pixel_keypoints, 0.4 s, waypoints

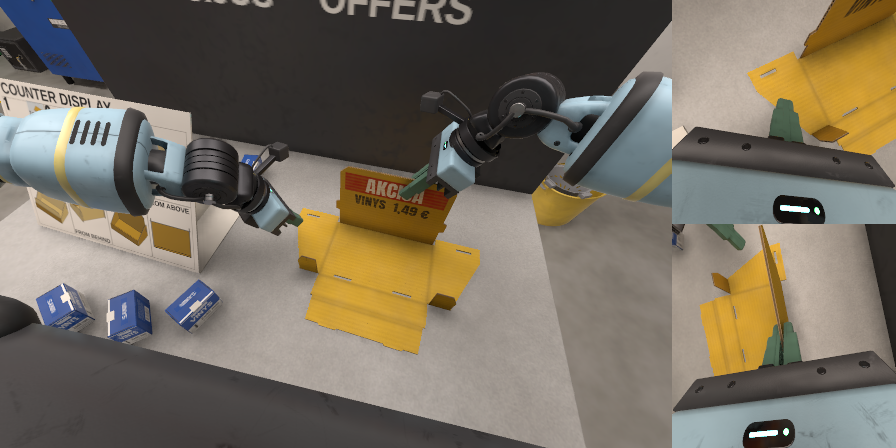R 130 -61 497, -49 40 77, 30 -76 58, 2. L -82 -9 557, 43 29 86, 57 65 -51, 0. Base. Head 12 52. Camera 1298, 0 -61 -79

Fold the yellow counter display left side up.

R627389502570454505571444498 L418459512456487526447479525 B500500500
